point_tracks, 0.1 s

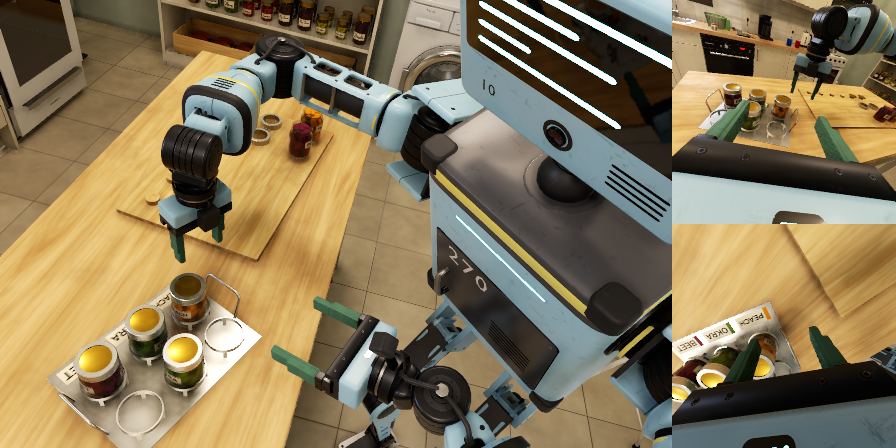R -247 37 869, -15 70 70, 68 -44 59, 68. L -48 148 679, -85 -34 40, 52 -54 66, 92. Base. Camera 786, 16 -70 -70
0: (194.8, 194.4, 0.786)
1: (176.7, 255.4, 0.843)
2: (218.3, 232.9, 0.895)
10: (376.7, 367.2, 0.631)
11: (322.5, 302.3, 0.715)
12: (277.2, 356.6, 0.642)
base: (0.000, 0.000, 0.000)

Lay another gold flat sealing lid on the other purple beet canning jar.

0: (199.0, 171.0, 0.835)
1: (182.2, 230.2, 0.893)
2: (220.9, 209.7, 0.945)
10: (376.4, 367.7, 0.632)
11: (322.3, 302.8, 0.716)
12: (277.0, 357.2, 0.643)
